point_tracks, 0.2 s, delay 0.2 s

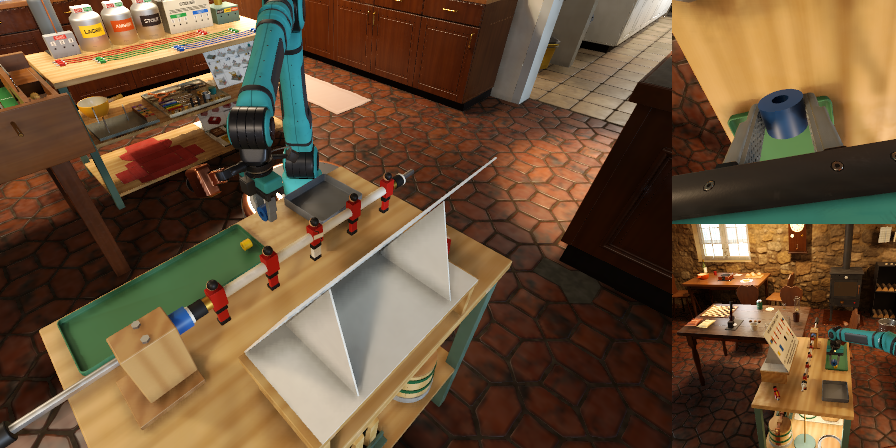R -171 -30 905, 1 74 67, 69 48 -54, 39. Base. Camera 672, 0 -75 -66
0: (258.0, 169.6, 0.825)
1: (258.4, 205.3, 0.921)
2: (272.6, 216.2, 0.889)
base: (0.000, 0.000, 0.000)

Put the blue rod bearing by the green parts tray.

0: (218.5, 197.2, 0.806)
1: (224.2, 232.2, 0.898)
2: (234.3, 241.5, 0.874)
